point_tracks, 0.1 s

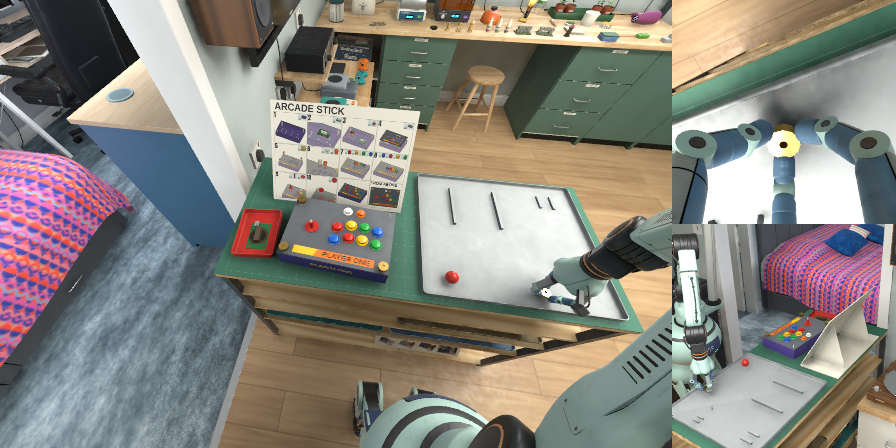R 540 175 663, 0 56 83, -51 -71 49, 20, tips 0 -18 146, 16 9 146, -16 9 146. Base. Camera 673, 0 -56 -83
0: (582.2, 272.3, 0.564)
1: (552.5, 297.8, 0.653)
2: (538.4, 284.6, 0.673)
3: (0.000, -0.018, 0.146)
4: (0.016, 0.009, 0.146)
5: (-0.016, 0.009, 0.146)
base: (0.000, 0.000, 0.000)

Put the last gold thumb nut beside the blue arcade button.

0: (585.6, 265.3, 0.546)
1: (552.3, 289.4, 0.640)
2: (542.1, 282.1, 0.651)
3: (0.000, -0.010, 0.142)
4: (0.006, 0.004, 0.141)
5: (-0.005, 0.003, 0.140)
